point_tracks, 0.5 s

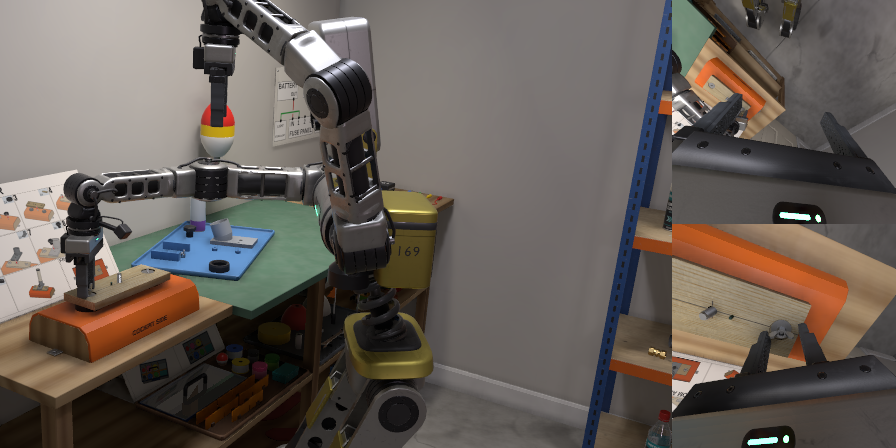R -520 132 1510, -7 96 28, 5 28 -96, 40. L -204 -191 1267, -7 96 28, 10 28 -95, 110. Base. Camera 696, 7 -96 -28
0: (83.7, 231.4, 1.477)
1: (88.9, 281.4, 1.538)
2: (81.0, 291.9, 1.481)
10: (219.7, 43.2, 1.233)
11: (215.8, 119.3, 1.205)
12: (220.0, 108.8, 1.329)
base: (0.000, 0.000, 0.000)

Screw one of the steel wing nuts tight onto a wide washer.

0: (83.7, 231.3, 1.477)
1: (81.6, 281.6, 1.534)
2: (88.7, 291.4, 1.486)
base: (0.000, 0.000, 0.001)
